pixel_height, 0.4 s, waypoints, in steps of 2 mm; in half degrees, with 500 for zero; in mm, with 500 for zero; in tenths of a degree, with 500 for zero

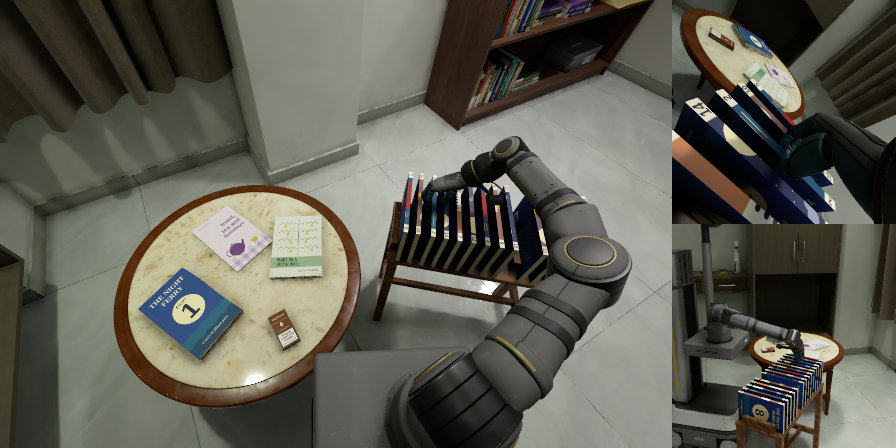R 254 636 535, -8 100 1, -98 -8 20, 7, tips 13 30 105, 20 49 106, 5 49 106. Base. Camera 1234, 0 80 60, 100 0 0

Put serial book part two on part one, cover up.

R433203301500500499493t503523490i498488495m499490495 B500500500
